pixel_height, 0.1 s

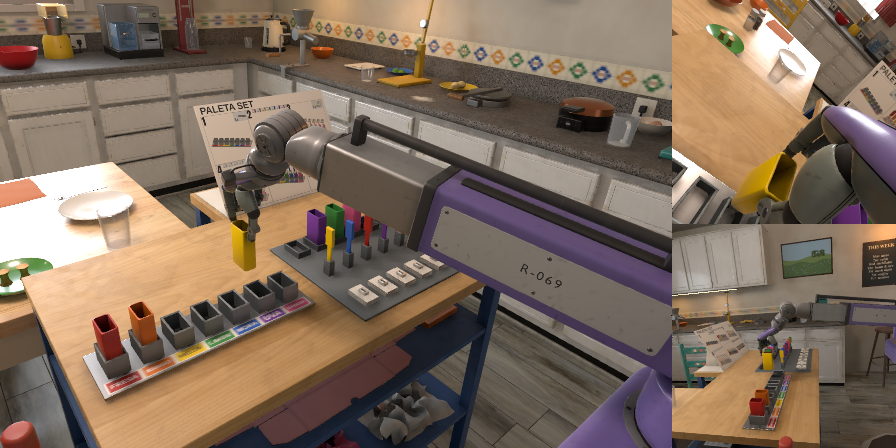R -155 422 793, 0 100 2, -65 -1 76, 22, tips 15 15 122, 15 73 123, 7 32 70, -8 28 64, -17 31 56. Base. Camera 589, 2 46 89, 100 -4 0

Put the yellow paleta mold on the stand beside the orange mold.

R212241162499500500485t501514498i502487498m500500501r500500499l500500501
